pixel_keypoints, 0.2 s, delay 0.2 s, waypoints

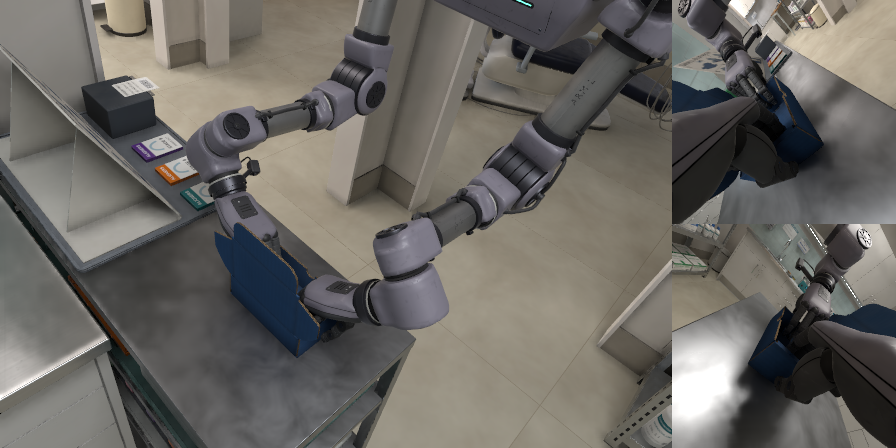R -139 79 875, -8 90 43, 72 35 -60, 15, tips 14 40 122, 23 70 125, 5 70 124, -12 42 56, -27 39 51. L -30 167 810, -36 72 59, 70 63 -34, 26, tips 15 -26 124, 22 -67 125, 5 -67 125, -11 -39 65, -27 -38 59. Base. Camera 697, 15 -72 -68

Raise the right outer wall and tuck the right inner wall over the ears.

R421471501418561495425568505t505524488i499489497m500489496r500500500l500500500 L508582510488662515475642509t502492498i500499500m500500500r500500506l500500499 B500500500
